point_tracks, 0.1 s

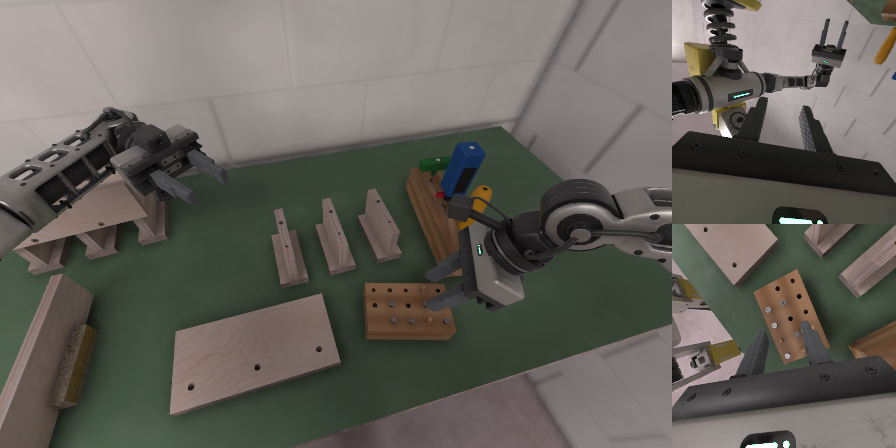R 156 102 448, -47 54 70, 21 -70 68, 42. L -182 -55 393, 81 44 -38, 58 -62 52, 42. Base. Head 0 50. Camera 536, 0 -64 -77
0: (501.8, 252.3, 0.364)
1: (434.9, 305.9, 0.427)
2: (433.9, 271.7, 0.470)
10: (152.4, 152.0, 0.438)
11: (220.5, 170.6, 0.409)
12: (183.0, 195.6, 0.377)
base: (0.000, 0.000, 0.000)
head: (0.008, 0.872)

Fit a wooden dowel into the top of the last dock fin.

0: (506.6, 273.4, 0.375)
1: (438.7, 323.3, 0.433)
2: (432.7, 286.4, 0.474)
10: (152.4, 152.1, 0.438)
11: (220.5, 170.6, 0.409)
12: (183.0, 195.6, 0.377)
head: (0.010, 0.872)
